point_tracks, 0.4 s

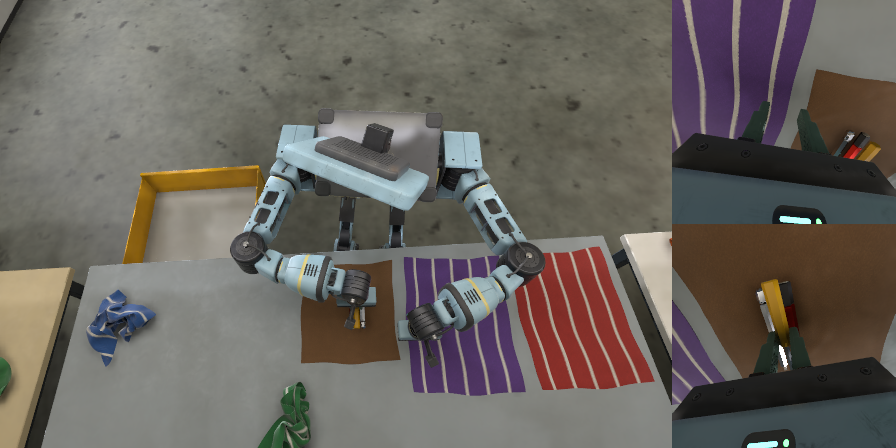R 63 253 1153, 5 44 90, -100 2 4, 17. L 230 331 1090, 6 45 89, -100 4 5, 40. Base. Camera 2000, -5 -45 -89
0: (355.2, 294.1, 1.045)
1: (361.1, 304.3, 1.152)
2: (349.4, 304.5, 1.153)
10: (419.1, 327.6, 0.982)
11: (403.1, 335.8, 1.091)
12: (423.7, 335.3, 1.088)
base: (0.000, 0.000, 0.000)

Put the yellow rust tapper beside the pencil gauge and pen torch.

0: (355.4, 295.0, 1.052)
1: (359.9, 305.1, 1.159)
2: (350.9, 305.2, 1.161)
